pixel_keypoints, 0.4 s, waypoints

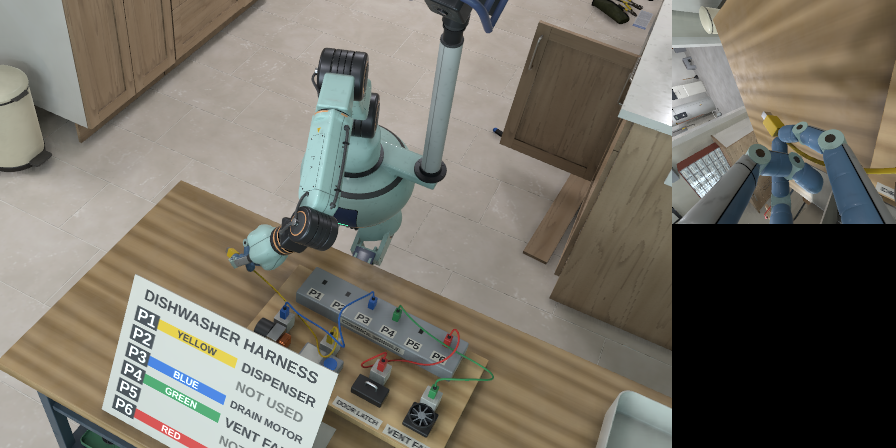R -209 74 1582, -66 26 71, 15 97 -21, 13, tips 0 28 102, 7 -2 141, -7 -2 141. Base. Camera 1333, 9 -68 -72

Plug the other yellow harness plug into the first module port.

R461485498422520487422541473t500500499i481496488m520500488 B500500500
